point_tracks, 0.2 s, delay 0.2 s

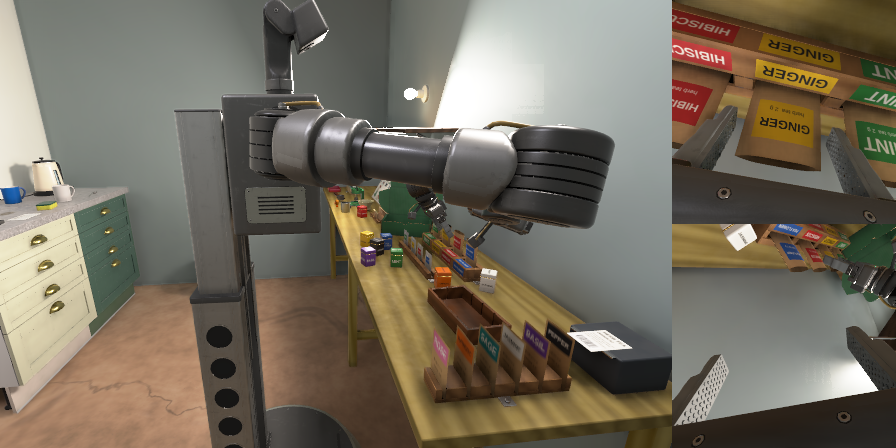R 407 -8 856, 37 16 91, -82 -40 40, 110. L 414 25 1292, 54 79 29, -11 -28 95, 83. Base. Camera 483, -1 -96 -28
0: (499.7, 210.7, 0.747)
1: (523.2, 230.3, 0.830)
2: (471.0, 209.7, 0.883)
10: (429.2, 204.1, 1.257)
11: (438.1, 225.7, 1.341)
12: (449.5, 233.7, 1.242)
base: (0.000, 0.000, 0.000)

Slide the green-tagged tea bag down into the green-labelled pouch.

0: (499.8, 210.7, 0.747)
1: (523.3, 230.3, 0.830)
2: (471.0, 209.7, 0.883)
10: (428.2, 199.7, 1.252)
11: (437.2, 221.6, 1.336)
12: (448.5, 229.3, 1.238)
